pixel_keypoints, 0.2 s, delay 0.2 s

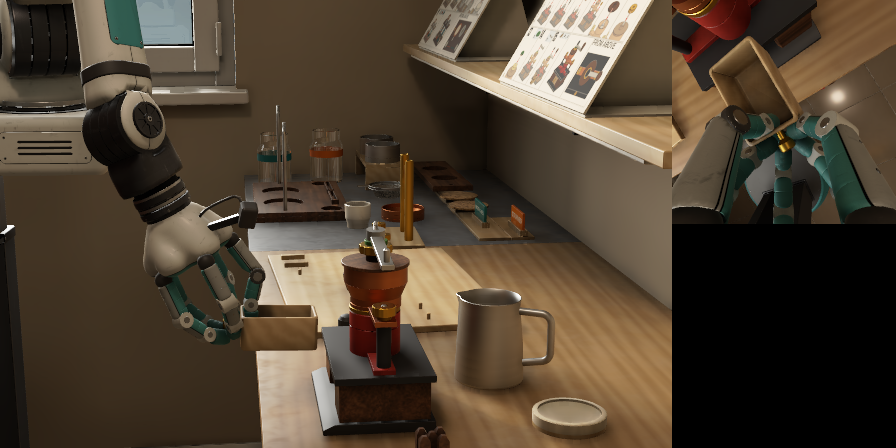R -120 116 1246, 43 87 24, -89 45 -3, 18, tips 0 -21 146, 15 -2 143, 11 11 145, -9 11 143, -15 -3 143. Base. Camera 488, -1 -97 -22

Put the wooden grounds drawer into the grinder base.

R334576498393705497374718498t500509495i499497500m495498497r505497497l500497501 B500500500
